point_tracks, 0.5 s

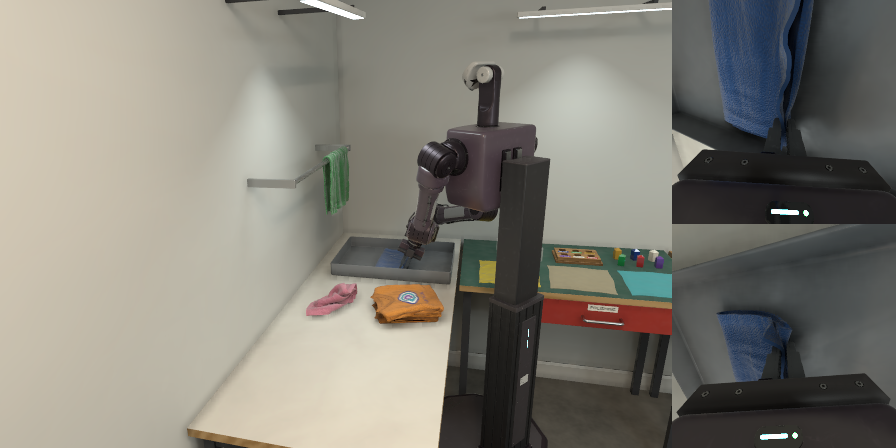R 359 135 2388, -34 85 39, 90 42 -12, 8. L 303 196 2209, -34 86 38, 90 42 -12, 7. Base. Camera 1713, -4 -95 -31
0: (418.3, 229.9, 2.341)
1: (405.6, 249.4, 2.390)
2: (410.9, 251.8, 2.387)
10: (412.6, 244.1, 2.163)
11: (404.7, 267.6, 2.208)
12: (399.1, 265.0, 2.211)
base: (0.000, 0.000, 0.000)

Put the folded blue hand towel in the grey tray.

0: (418.7, 231.4, 2.344)
1: (406.0, 250.9, 2.392)
2: (411.2, 253.3, 2.389)
10: (413.8, 245.8, 2.164)
11: (405.6, 269.2, 2.208)
12: (400.5, 266.8, 2.211)
